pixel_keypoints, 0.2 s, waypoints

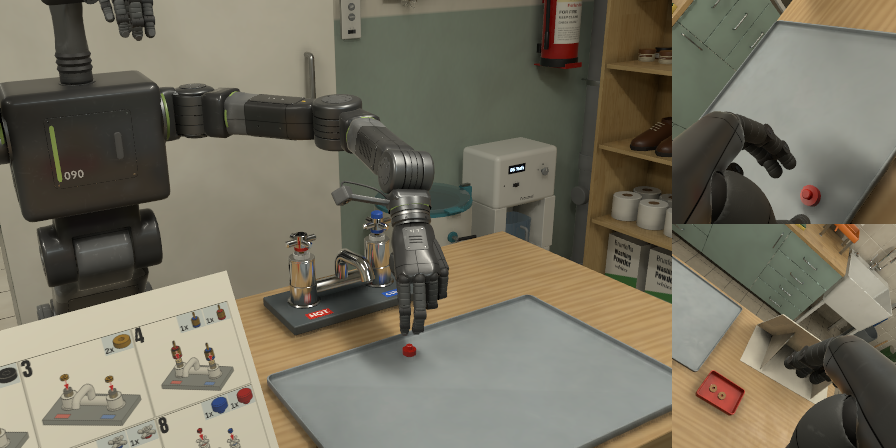R -280 -275 964, 3 94 34, 47 29 -84, 96, tips 15 -12 123, 21 106 124, 4 106 125, -13 107 122, -28 104 102. L 107 140 1034, 3 94 35, -9 -35 93, 40, tips 15 -19 124, 24 -74 125, 7 -75 125, -10 -40 67, -21 -39 60. Camera 1402, -4 -94 -34

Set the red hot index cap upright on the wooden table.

R288104501291202501310208501 L572537500568633499575662499t500500500m500500500r500500500l500500500
